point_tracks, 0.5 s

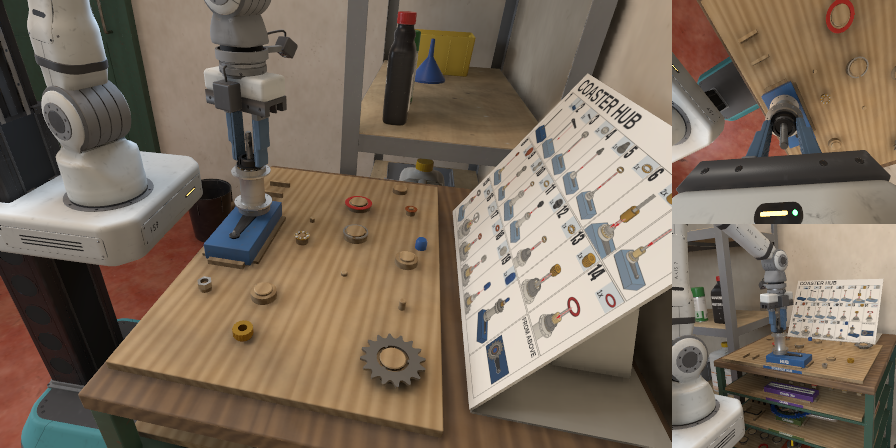R -131 -106 626, -4 85 53, 85 31 -43, 34. Camera 1241, 4 -85 -52
0: (242.6, 71.4, 0.563)
1: (235.6, 149.5, 0.638)
2: (262.8, 157.7, 0.614)

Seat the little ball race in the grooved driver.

0: (241.3, 59.8, 0.554)
1: (232.6, 139.8, 0.631)
2: (263.8, 148.8, 0.604)
